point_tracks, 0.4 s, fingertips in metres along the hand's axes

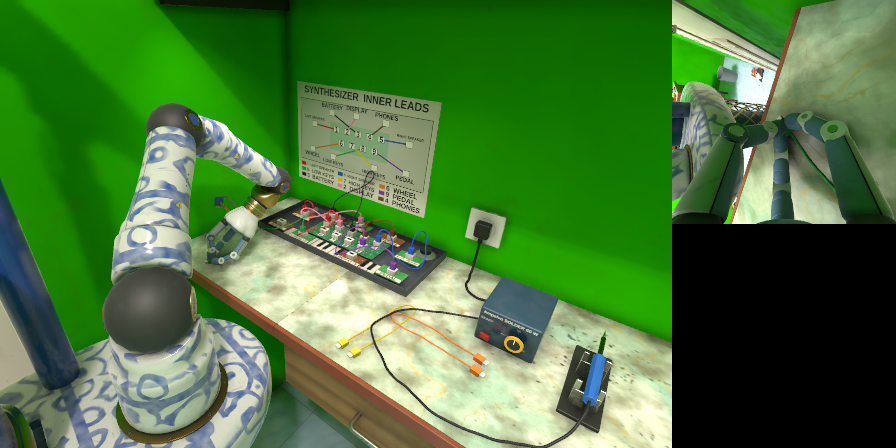R -312 83 953, -63 77 -8, 51 49 70, 4, tips 0 -5 142, 12 3 145, -13 3 145. Base. Camera 1427, 3 -88 -47
0: (242.7, 219.4, 0.962)
1: (208.2, 253.8, 0.944)
2: (215.3, 257.9, 0.961)
3 thumb: (0.000, -0.005, 0.142)
4 index: (0.012, 0.003, 0.145)
5 middle: (-0.013, 0.003, 0.145)
base: (0.000, 0.000, 0.000)

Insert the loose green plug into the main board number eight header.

0: (240.8, 197.1, 0.919)
1: (212.6, 237.3, 0.921)
2: (219.4, 239.7, 0.935)
3 thumb: (0.000, -0.001, 0.140)
4 index: (-0.006, -0.002, 0.135)
5 middle: (0.005, -0.003, 0.135)
